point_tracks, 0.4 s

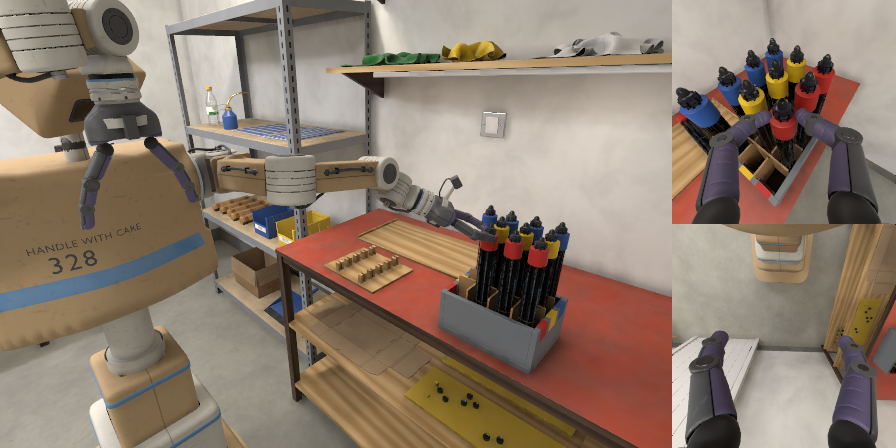R -287 -27 556, 4 92 39, 74 -28 61, 126, tips 0 -74 146, 0 74 147. L 342 21 841, 90 43 3, -16 39 -91, 26, tips 0 21 145, 0 -22 146. Base. Camera 1447, -4 -92 -39
0: (122.3, 122.2, 0.509)
1: (86.8, 218.1, 0.511)
2: (190.5, 193.1, 0.600)
3: (0.000, -0.074, 0.146)
4: (0.000, 0.074, 0.147)
10: (438.8, 209.8, 0.837)
11: (488.6, 236.9, 0.820)
12: (484.3, 228.4, 0.861)
13: (0.000, 0.021, 0.145)
14: (0.000, -0.022, 0.146)
base: (0.000, 0.000, 0.000)

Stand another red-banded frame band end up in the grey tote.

0: (122.3, 122.1, 0.509)
1: (86.8, 218.1, 0.511)
2: (190.6, 193.1, 0.600)
10: (438.7, 209.7, 0.838)
11: (488.9, 237.8, 0.816)
12: (483.7, 227.4, 0.866)
13: (0.000, 0.025, 0.145)
14: (0.000, -0.027, 0.146)
